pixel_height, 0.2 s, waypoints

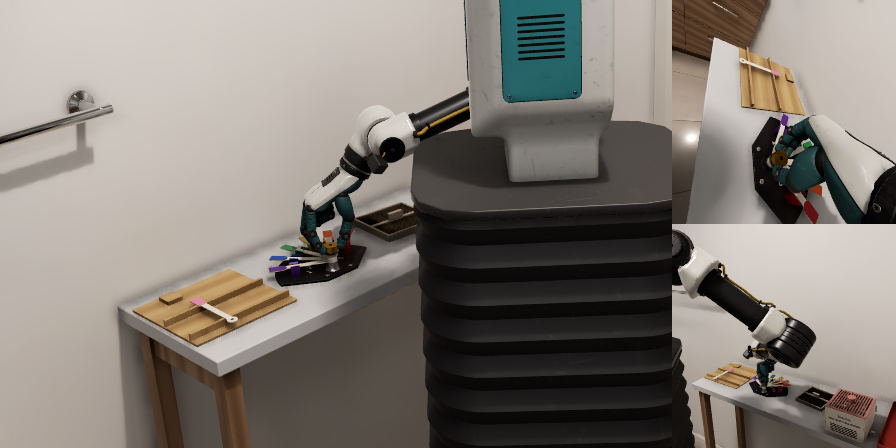R -80 789 1819, 0 100 0, -99 0 -10, 17, tips 14 30 124, 24 63 126, 6 62 125, -10 42 56, -22 41 51. Base. Camera 840, -3 38 92, 100 9 0

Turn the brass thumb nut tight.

R329243052500538500485t504513496i499493498m500493498r500500500l500500500 B500500500
